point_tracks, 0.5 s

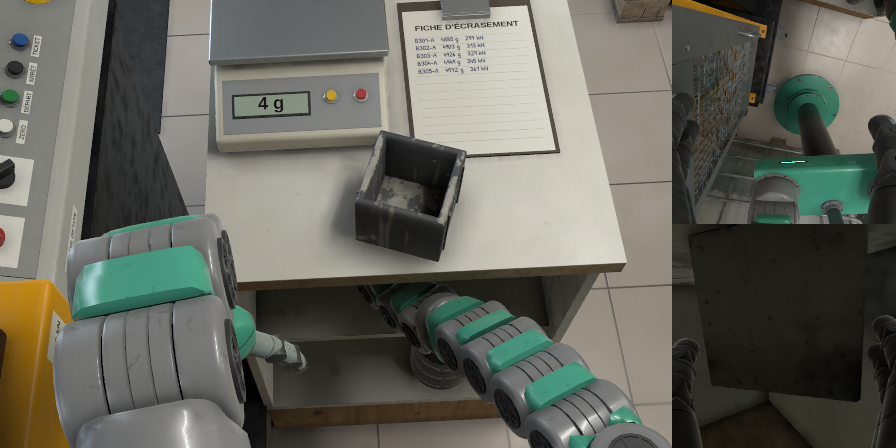R -46 -45 1560, -54 -58 61, -82 51 -25, 126, tips 0 -75 146, 12 74 147, -12 74 147. L -111 148 804, 3 48 88, 98 -20 8, 126, tips 0 75 145, 12 -74 147, -12 -74 147. Camera 1943, -3 -48 -88
0: (345.5, 236.7, 1.487)
1: (342.3, 179.4, 1.578)
2: (277.2, 218.6, 1.542)
3: (0.000, -0.075, 0.146)
4: (0.012, 0.074, 0.147)
5: (-0.012, 0.074, 0.147)
10: (197.1, 331.7, 0.698)
11: (293.7, 360.5, 0.809)
12: (143.7, 393.6, 0.798)
13: (0.000, 0.075, 0.145)
14: (0.012, -0.074, 0.147)
15: (-0.012, -0.074, 0.147)

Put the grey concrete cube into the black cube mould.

0: (345.9, 236.4, 1.486)
1: (340.7, 180.3, 1.576)
2: (279.7, 217.0, 1.542)
3: (0.000, -0.067, 0.146)
4: (0.012, 0.066, 0.147)
5: (-0.012, 0.066, 0.147)
10: (197.1, 331.7, 0.698)
11: (287.6, 361.8, 0.809)
12: (149.9, 392.2, 0.799)
13: (0.000, 0.063, 0.148)
14: (0.012, -0.064, 0.148)
15: (-0.012, -0.064, 0.148)
